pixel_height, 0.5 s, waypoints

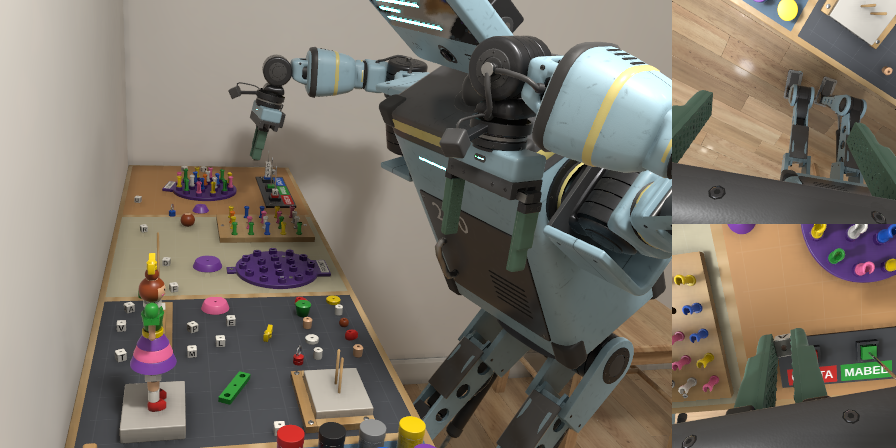R -163 441 1628, -20 98 -7, -31 0 95, 13. L 201 296 766, 0 100 0, -50 0 87, 110. Base. Camera 576, 3 35 94, 100 -8 0

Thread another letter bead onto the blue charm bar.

R264141134501507500494 L481240280
